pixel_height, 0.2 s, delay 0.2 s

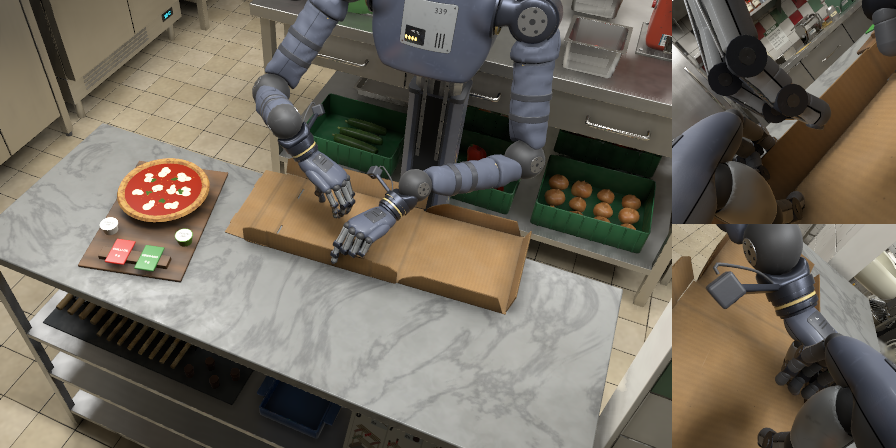R 4 1055 1072, 4 100 -3, 85 -5 -52, 44, tips 15 17 124, 21 76 126, 4 76 125, -12 77 122, -27 79 110. L 30 1123 970, -39 86 -33, 66 51 55, 18, tips 16 -28 123, 14 -79 126, 6 -43 72, -10 -41 65, -21 -40 59. Base. Camera 1149, 1 72 69, 100 -1 0

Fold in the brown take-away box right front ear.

R288213094477511467501t499500501i500500500m500500500l500500500 L343259014500500499508t499508502i501503500m500500501l499500499 B500500500
